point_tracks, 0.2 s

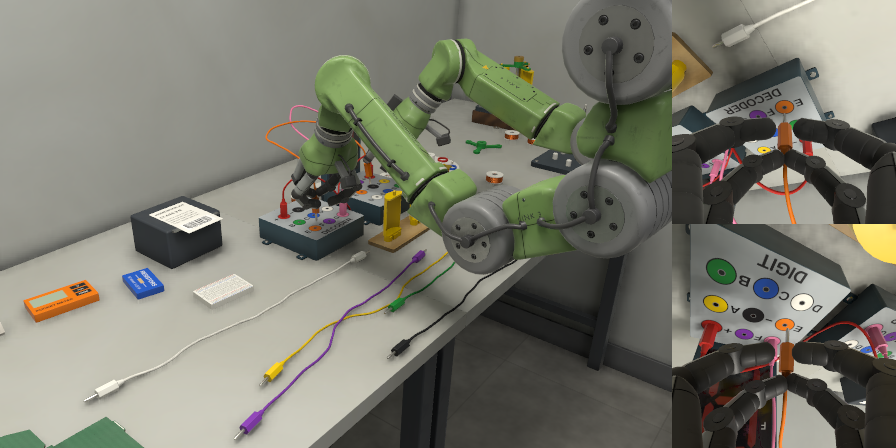R 81 -126 1298, -55 70 46, -21 41 -88, 12, tips 18 -14 131, 18 14 130, -18 8 144, -18 -4 142. L -28 -44 1124, -16 64 75, -93 17 -34, 12, tips 18 14 131, 18 -14 130, -18 -6 144, -18 8 144. Base. Camera 560, 0 -90 -43
0: (410.5, 115.5, 1.242)
1: (376.0, 158.6, 1.312)
2: (373.6, 163.7, 1.284)
3: (0.018, -0.014, 0.131)
4: (0.018, 0.014, 0.130)
5: (-0.018, 0.008, 0.144)
6: (-0.018, -0.004, 0.142)
10: (329.0, 148.2, 1.034)
11: (310.4, 199.3, 1.119)
12: (327.3, 196.4, 1.129)
13: (0.018, 0.014, 0.131)
14: (0.018, -0.014, 0.130)
15: (-0.018, -0.006, 0.144)
16: (-0.018, 0.008, 0.144)
base: (0.000, 0.000, 0.000)

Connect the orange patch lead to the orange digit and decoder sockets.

0: (409.5, 118.6, 1.245)
1: (375.0, 161.4, 1.314)
2: (372.6, 166.5, 1.286)
3: (0.018, -0.014, 0.130)
5: (-0.018, -0.002, 0.139)
6: (-0.018, 0.002, 0.139)
10: (329.3, 151.3, 1.039)
11: (310.6, 201.6, 1.124)
12: (327.5, 198.8, 1.134)
13: (0.018, 0.014, 0.130)
15: (-0.018, 0.001, 0.140)
16: (-0.018, -0.001, 0.140)
